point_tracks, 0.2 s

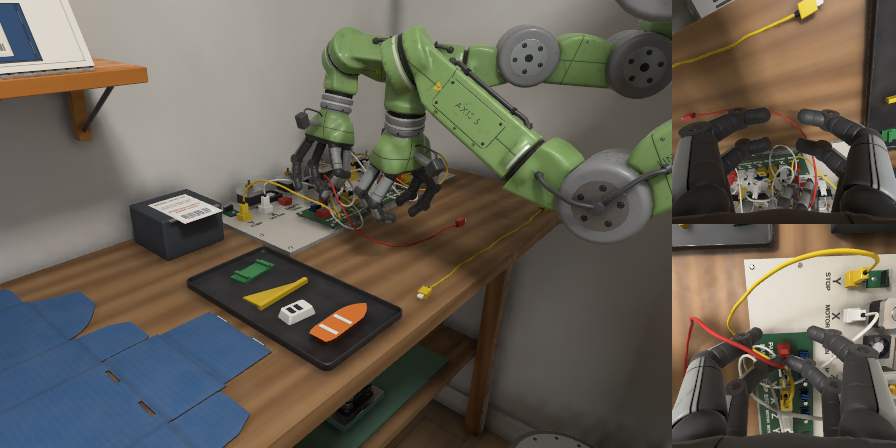R -35 -67 978, -22 95 22, -74 -31 60, 48, tips 18 -31 147, 18 33 147, -18 9 143, -18 -7 143. L 98 -16 842, -3 83 56, -88 25 -41, 26, tips 18 21 131, 18 -21 131, -18 -22 131, -18 21 131. Base. Camera 416, 1 -91 -41
0: (330.6, 126.1, 0.951)
1: (330.0, 192.9, 0.957)
2: (304.6, 183.3, 0.998)
3: (0.018, -0.031, 0.147)
4: (0.018, 0.033, 0.147)
5: (-0.018, 0.009, 0.143)
6: (-0.018, -0.007, 0.143)
10: (401.1, 147.0, 0.775)
11: (382.3, 216.6, 0.832)
12: (405.4, 209.9, 0.851)
13: (0.018, 0.021, 0.131)
14: (0.018, -0.021, 0.131)
15: (-0.018, -0.022, 0.131)
16: (-0.018, 0.021, 0.131)
base: (0.000, 0.000, 0.000)

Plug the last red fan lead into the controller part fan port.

0: (330.4, 127.2, 0.951)
1: (329.7, 194.0, 0.957)
2: (304.4, 184.4, 0.998)
3: (0.018, -0.031, 0.146)
5: (-0.018, -0.009, 0.134)
6: (-0.018, 0.010, 0.133)
10: (400.9, 147.1, 0.775)
11: (382.1, 216.7, 0.832)
12: (405.3, 209.9, 0.851)
14: (0.018, -0.022, 0.131)
